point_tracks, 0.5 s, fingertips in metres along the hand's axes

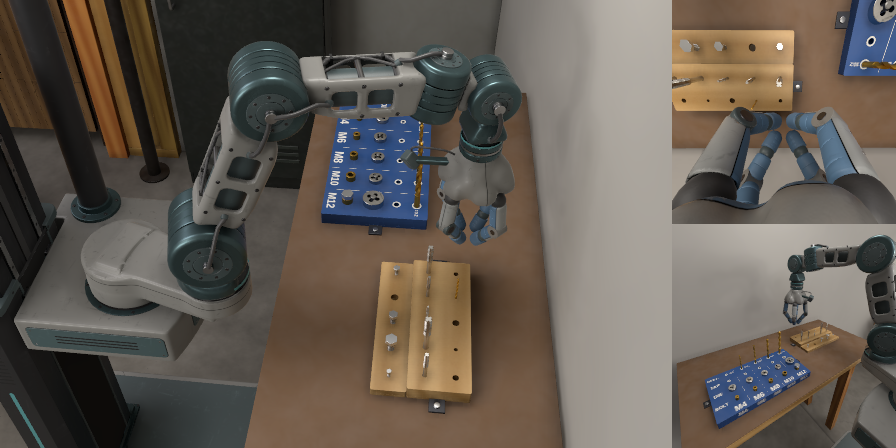R 205 7 1191, 2 70 72, 78 -46 43, 16, tips 0 -17 158, 18 0 158, 0 17 158, -18 0 157. Base. Camera 980, -2 -70 -71
0: (475.9, 169.6, 1.105)
1: (459.1, 233.0, 1.183)
2: (475.4, 222.4, 1.198)
3 thumb: (0.000, -0.017, 0.158)
4 index: (0.018, 0.000, 0.158)
5 middle: (0.000, 0.017, 0.158)
6 ring: (-0.018, 0.000, 0.157)
base: (0.000, 0.000, 0.000)

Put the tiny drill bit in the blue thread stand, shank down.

0: (466.2, 222.9, 1.104)
1: (450.0, 282.9, 1.182)
2: (466.4, 271.7, 1.197)
3 thumb: (0.000, -0.018, 0.157)
